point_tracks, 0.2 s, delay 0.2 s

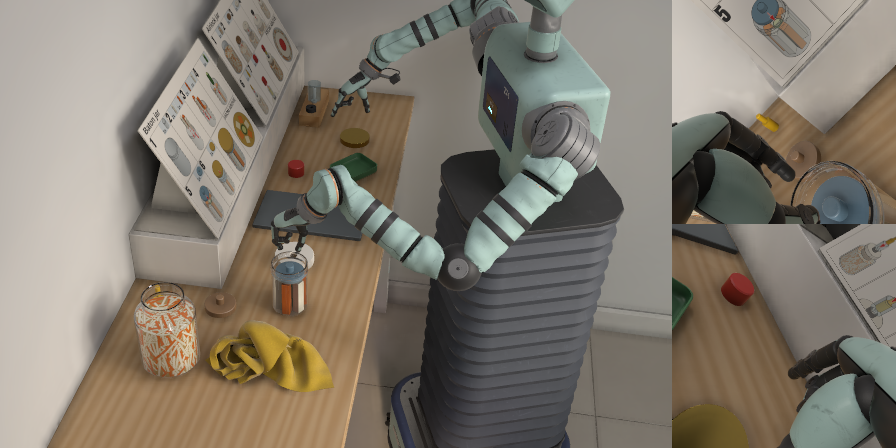R 39 -308 2499, -5 80 60, -95 14 -27, 61, tips 12 -11 103, 12 89 104, 5 36 62. L -99 47 1911, 0 78 63, 99 10 -12, 14, tips 13 -21 105, 13 -58 106, 6 -36 62. Base. Camera 1383, 2 -79 -61
0: (352.0, 71.8, 2.427)
1: (363.1, 109.3, 2.510)
2: (335.3, 112.6, 2.488)
3: (0.012, -0.011, 0.103)
4: (0.012, 0.089, 0.104)
5: (0.005, 0.036, 0.062)
10: (286.2, 200.0, 1.836)
11: (295.9, 246.1, 1.909)
12: (280.2, 244.5, 1.913)
13: (0.013, -0.021, 0.105)
14: (0.013, -0.058, 0.106)
15: (0.006, -0.036, 0.062)
base: (0.000, 0.000, 0.000)

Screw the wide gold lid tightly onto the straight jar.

0: (358.9, 74.8, 2.461)
1: (370.0, 111.1, 2.546)
2: (343.2, 115.5, 2.522)
3: (0.012, -0.010, 0.103)
10: (286.2, 199.6, 1.836)
11: (296.0, 245.9, 1.909)
12: (280.2, 244.2, 1.913)
14: (0.013, -0.057, 0.106)
